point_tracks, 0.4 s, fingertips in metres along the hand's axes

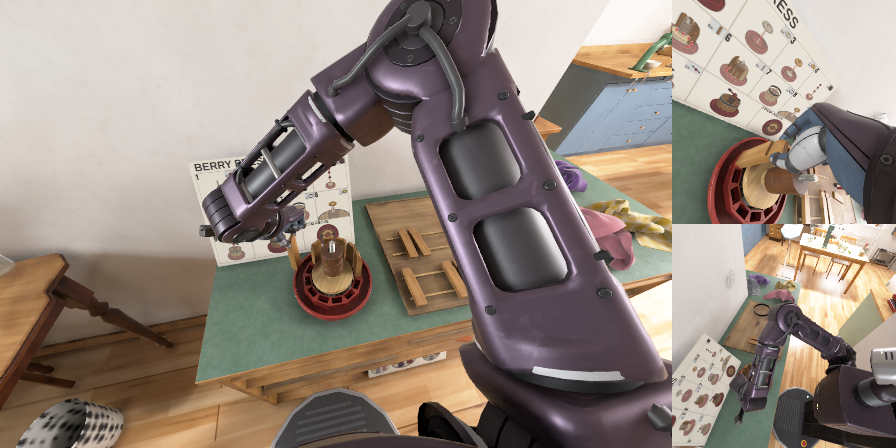R -100 33 489, 16 67 72, 17 -74 65, 8, tips 13 27 105, 12 57 106, 5 38 53, -9 36 47, -18 35 43. Base. Camera 1379, 0 -68 -73
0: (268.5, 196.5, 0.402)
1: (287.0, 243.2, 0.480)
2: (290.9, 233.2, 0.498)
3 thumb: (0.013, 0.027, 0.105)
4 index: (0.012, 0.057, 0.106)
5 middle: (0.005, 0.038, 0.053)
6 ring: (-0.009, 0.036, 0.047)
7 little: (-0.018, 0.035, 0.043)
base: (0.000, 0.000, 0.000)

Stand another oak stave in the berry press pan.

0: (287.8, 205.0, 0.437)
1: (301.7, 246.8, 0.515)
2: (305.1, 240.2, 0.528)
3 thumb: (0.014, 0.036, 0.102)
4 index: (0.014, 0.047, 0.103)
